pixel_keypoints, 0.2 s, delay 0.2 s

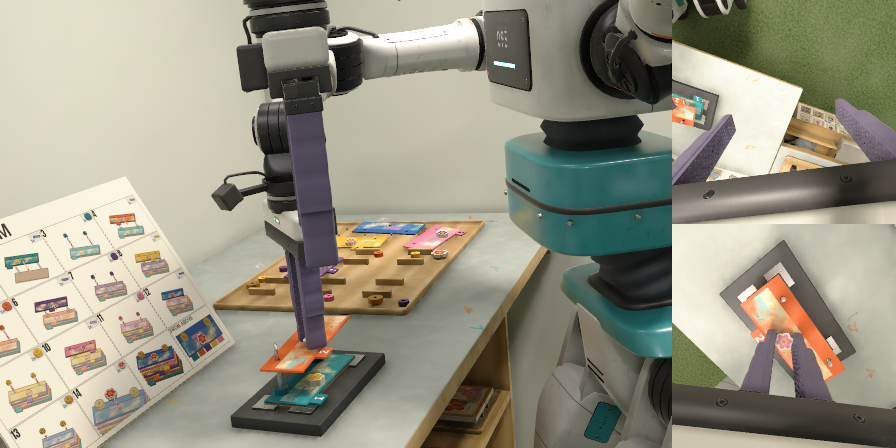R -30 136 1065, 11 96 26, -36 -20 91, 21. L -17 5 726, 11 97 23, 8 22 -97, 128. Base. Camera 462, -11 -97 -23

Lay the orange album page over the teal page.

R465550505481693507472679503 L461295500 B500500500
